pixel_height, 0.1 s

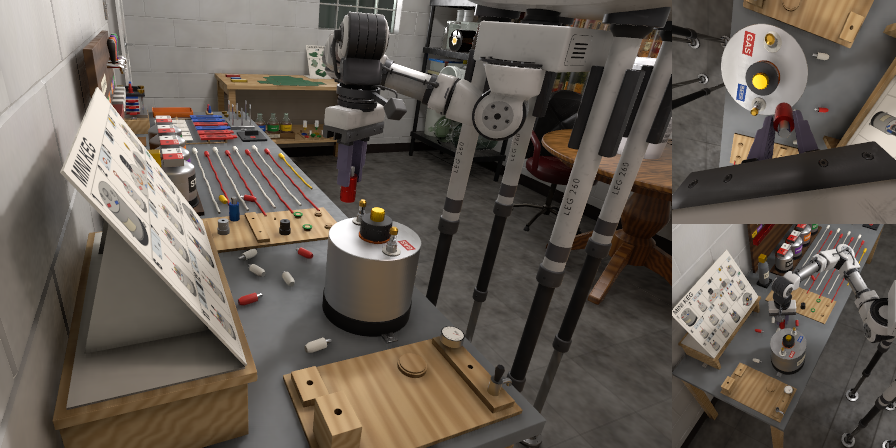R 43 250 713, -1 100 0, -60 0 -80, 26. Base. Camera 518, 3 43 90, 100 -7 0

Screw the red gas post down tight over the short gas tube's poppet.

R370176281500481500494 B500500500
